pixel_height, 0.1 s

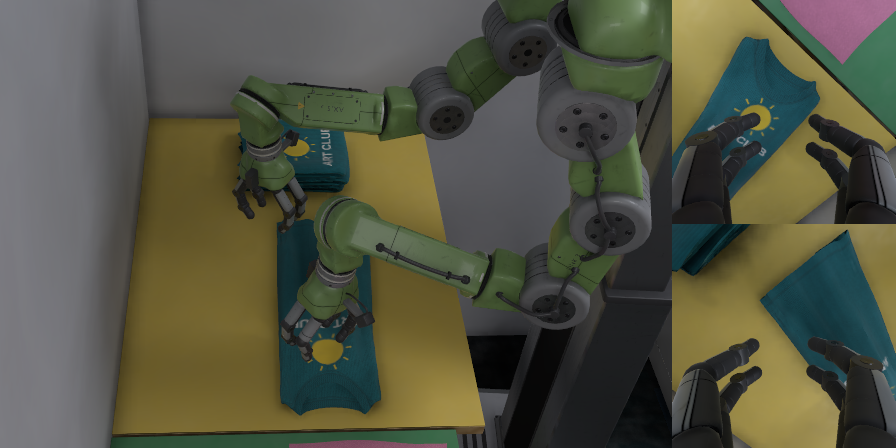R -44 1188 1231, 9 100 1, 85 -7 -53, 53, tips 18 -35 146, 18 35 146, -18 35 146, -18 -35 146. L 43 1188 950, -12 99 -1, -76 -10 -64, 53, tips 19 35 146, 18 -34 146, -18 -35 146, -18 35 146. Base. Camera 1293, 4 70 71, 100 -6 0

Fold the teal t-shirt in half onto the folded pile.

R272218104501515501501t500500500i500499500m500499500r500500500 L325331105502486504501i500500500 B500500500
